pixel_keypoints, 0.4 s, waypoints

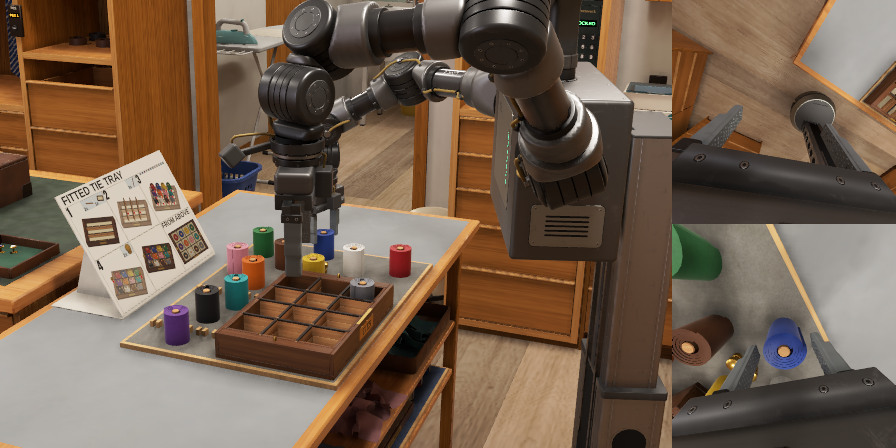R -31 26 2371, 0 94 34, 63 -26 73, 72. L -50 34 1244, 0 94 34, 6 -34 94, 110. Base. Camera 894, 0 -94 -34

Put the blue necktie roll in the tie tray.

R487446500479519504495509496 L461406500 B500500500
